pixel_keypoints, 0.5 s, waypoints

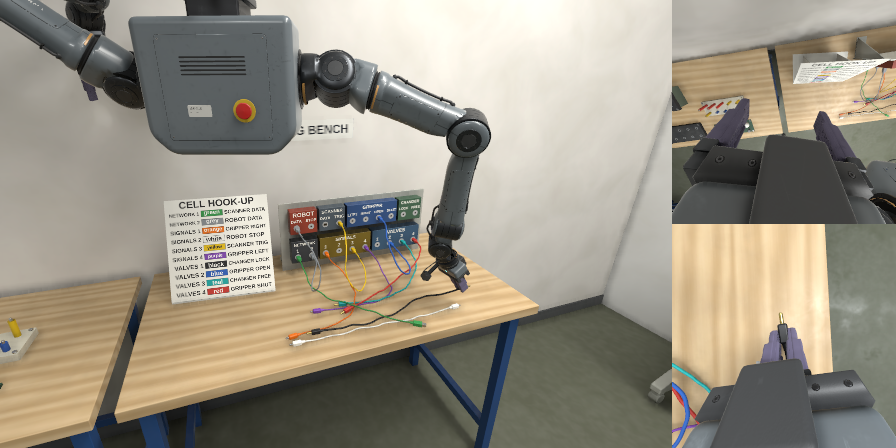R 423 209 1161, 49 70 51, 42 32 -85, 13. L -681 -386 1036, 2 88 47, 100 -2 -1, 94. Base. Camera 714, 0 -93 -38

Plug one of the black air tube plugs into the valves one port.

R582525506592556507598556520 L261242500 B500500500
